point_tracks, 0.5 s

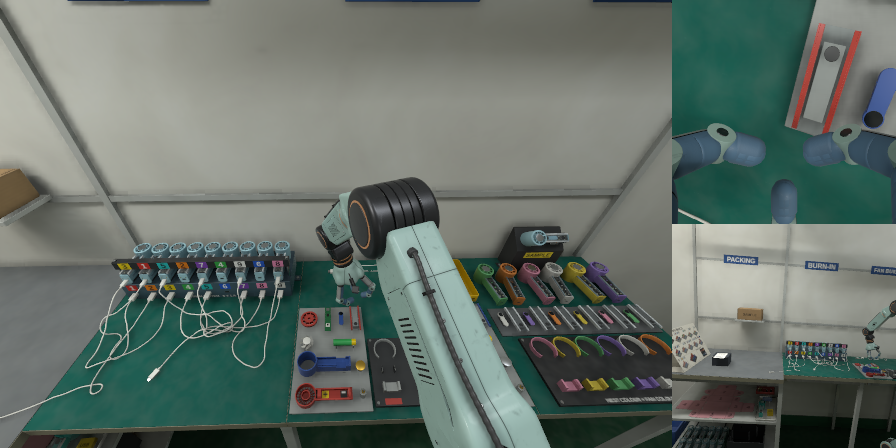R 67 231 828, 30 82 49, -91 10 39, 29, tips 0 -22 132, 20 11 132, -19 11 132. Base. Camera 731, 0 -81 -59
0: (345.6, 267.8, 0.769)
1: (363.4, 295.7, 0.818)
2: (348.9, 295.5, 0.838)
3: (0.000, -0.022, 0.132)
4: (0.020, 0.011, 0.132)
5: (-0.019, 0.011, 0.132)
base: (0.000, 0.000, 0.000)

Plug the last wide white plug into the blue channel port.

0: (361.2, 250.8, 0.816)
1: (355.7, 284.4, 0.857)
2: (345.4, 275.5, 0.884)
